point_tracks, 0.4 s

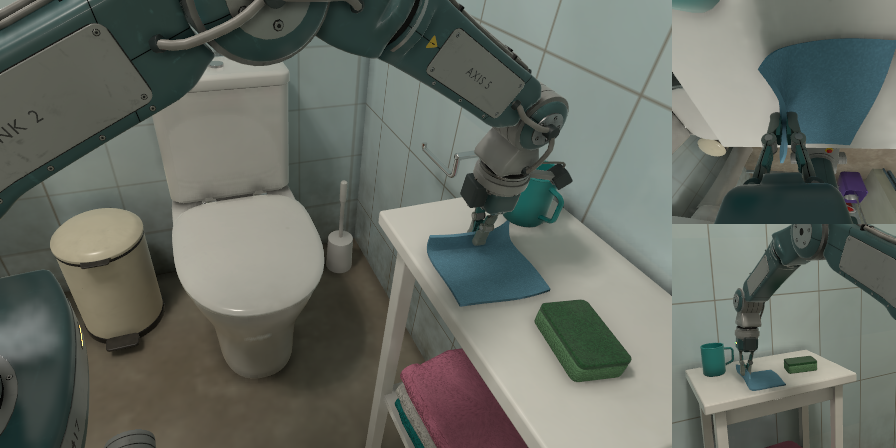R 207 15 672, -7 72 69, 25 68 -69, 3. Base. Camera 1229, 4 -79 -61
0: (502.7, 167.4, 0.589)
1: (472.7, 227.9, 0.680)
2: (480.0, 239.0, 0.664)
base: (0.000, 0.000, 0.000)

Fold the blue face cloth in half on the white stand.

0: (537.4, 187.6, 0.530)
1: (489.1, 228.1, 0.639)
2: (494.3, 240.9, 0.630)
